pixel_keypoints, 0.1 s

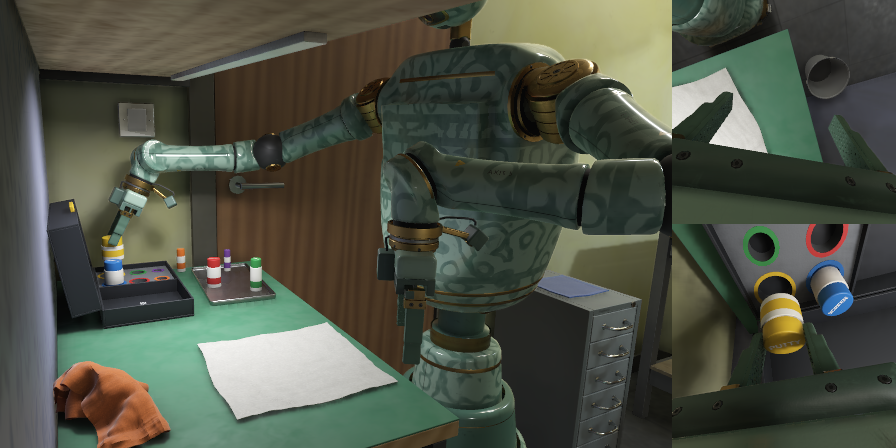R -528 33 1230, -42 91 -5, 47 17 -87, 43. L 96 147 693, -3 98 20, -5 19 -98, 110. Base. Camera 404, 3 -98 -19

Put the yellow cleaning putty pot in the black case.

R298465505276529503277537508 L576532500 B500500500
